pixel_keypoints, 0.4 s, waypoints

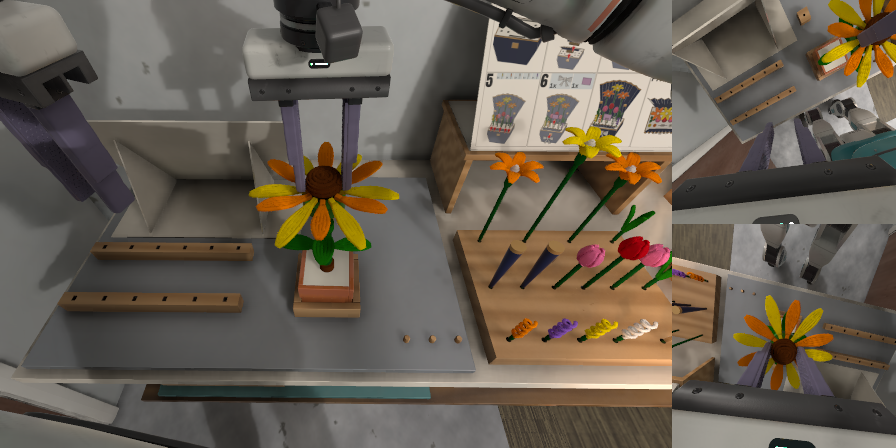R -16 -58 403, 0 65 76, -100 5 -4, 47. L -246 -34 329, 0 65 76, 94 27 -23, 38. Base. Head 11 50. Camera 1331, 0 -65 -76

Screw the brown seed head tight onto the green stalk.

R483293500507438481467423519 L173278501 B500500500
